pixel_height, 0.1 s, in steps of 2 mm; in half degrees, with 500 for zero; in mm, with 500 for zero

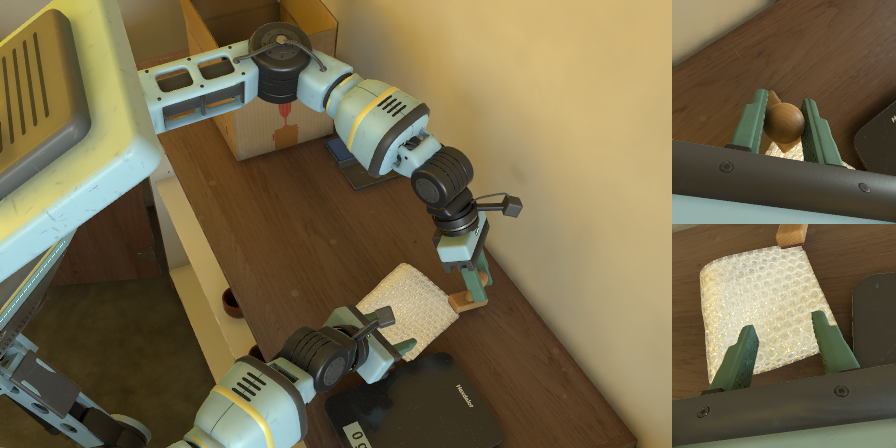R 115 1010 708, 60 53 60, 64 12 -76, 50. L 253 975 773, 38 88 -27, -36 -13 -92, 30. Camera 1840, 2 73 68, 100 -2 0

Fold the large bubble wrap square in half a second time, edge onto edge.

R394331414500500500501 L480287431501500498482
